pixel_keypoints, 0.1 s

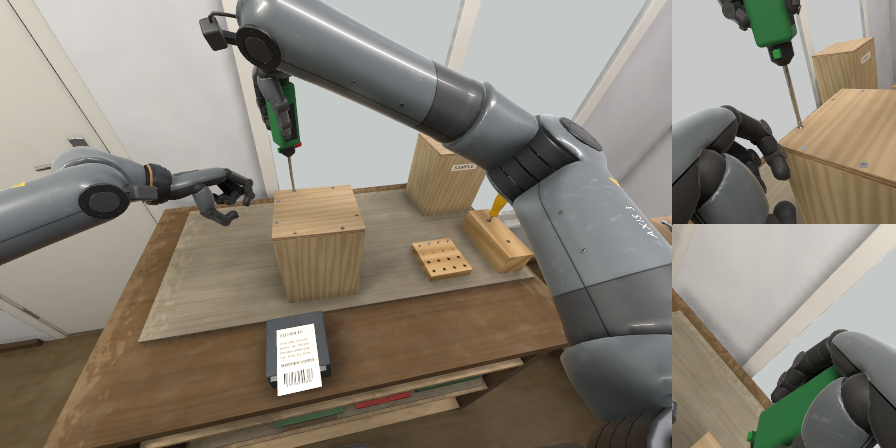R -109 -181 455, 0 70 71, -43 -64 64, 35, tips 8 20 122, 26 69 124, 6 74 124, -15 76 121. L -191 -26 501, 46 62 63, -41 78 -47, 8, tips 17 -30 107, 25 -64 109, 6 -44 75, -13 -40 66. Base. Head -8 43. Camera 575, 0 -73 -68

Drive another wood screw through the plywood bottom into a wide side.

R430252538445371538440358518t513548480i498475491m500485496r501493499 L358412508401488503411470509t500501501i500500500m500500500r500500499 B500500500
